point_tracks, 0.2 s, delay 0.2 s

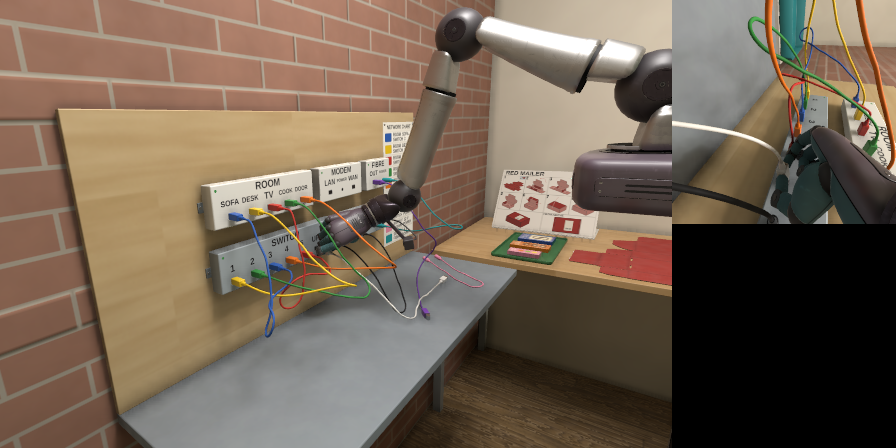R -31 67 951, -61 48 63, -63 19 -75, 3, tips 19 34 106, 18 59 109, 7 45 63, -10 43 56, -22 42 51. Base. Camera 1278, -4 -97 -24
0: (353.7, 227.3, 0.875)
1: (325.4, 249.4, 0.959)
2: (319.2, 251.7, 0.942)
3: (0.019, 0.034, 0.106)
4: (0.018, 0.059, 0.109)
5: (0.007, 0.045, 0.063)
6: (-0.010, 0.043, 0.056)
7: (-0.022, 0.042, 0.051)
base: (0.000, 0.000, 0.000)

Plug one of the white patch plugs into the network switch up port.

0: (349.7, 227.3, 0.878)
1: (321.9, 249.8, 0.962)
2: (316.6, 252.1, 0.946)
3: (0.020, 0.058, 0.091)
4: (0.025, 0.031, 0.084)
5: (0.007, 0.044, 0.063)
7: (-0.021, 0.042, 0.051)
